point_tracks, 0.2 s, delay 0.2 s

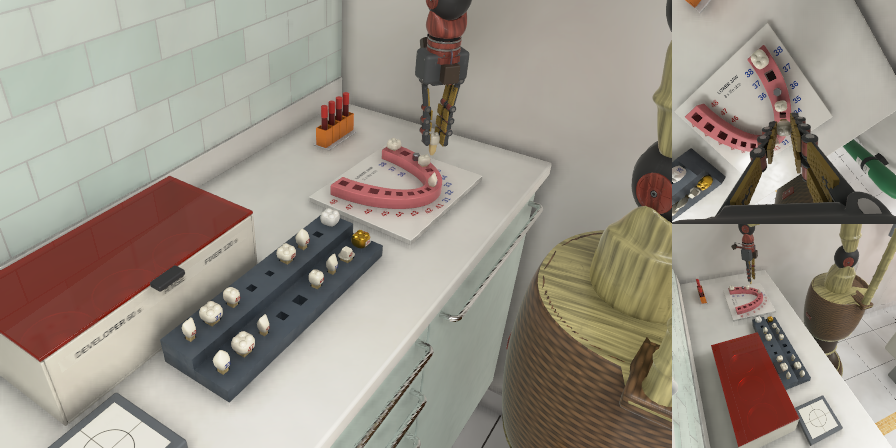R 203 -186 1278, -1 82 58, 95 -17 25, 21. Camera 710, 0 -82 -58
0: (439.2, 78.1, 1.209)
1: (424.2, 134.6, 1.273)
2: (442.1, 132.0, 1.283)

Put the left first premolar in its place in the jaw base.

0: (438.6, 80.2, 1.210)
1: (428.2, 135.7, 1.277)
2: (437.0, 134.5, 1.282)
